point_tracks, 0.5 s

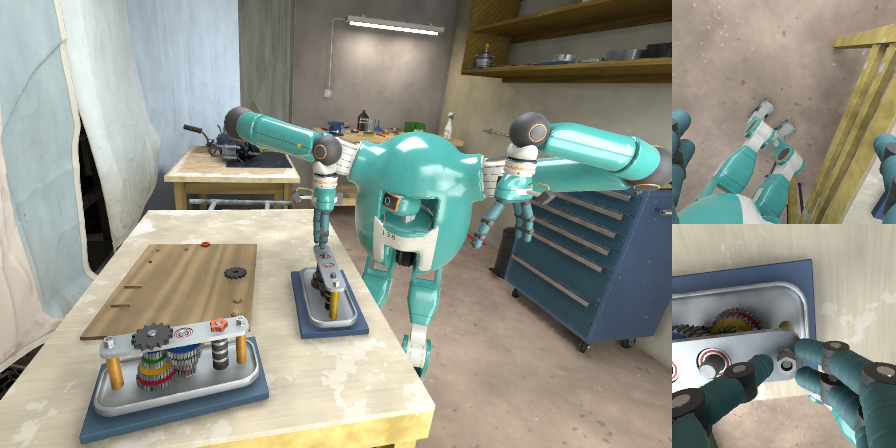R -38 42 924, -7 93 35, -14 -35 93, 15, tips 0 -16 145, 12 16 147, -12 16 146. L 373 31 791, -7 93 36, -90 10 -43, 126, tips 0 75 145, 12 -74 147, -12 -74 147. Base. Camera 503, 7 -93 -36
0: (323.4, 195.2, 0.883)
1: (321.3, 241.8, 0.908)
2: (320.0, 236.5, 0.941)
3: (0.000, -0.016, 0.145)
4: (0.012, 0.016, 0.147)
5: (-0.012, 0.016, 0.146)
10: (513.9, 185.0, 0.748)
11: (477.1, 240.7, 0.760)
12: (522.4, 233.1, 0.822)
13: (0.000, 0.075, 0.145)
14: (0.012, -0.074, 0.147)
15: (-0.012, -0.074, 0.147)
base: (0.000, 0.000, 0.000)

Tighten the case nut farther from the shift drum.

0: (323.5, 195.2, 0.883)
1: (321.1, 240.9, 0.914)
2: (320.3, 237.4, 0.935)
3: (0.000, -0.011, 0.145)
4: (0.012, 0.009, 0.147)
5: (-0.012, 0.009, 0.147)
10: (513.9, 185.0, 0.748)
11: (477.1, 240.7, 0.760)
12: (522.5, 233.1, 0.822)
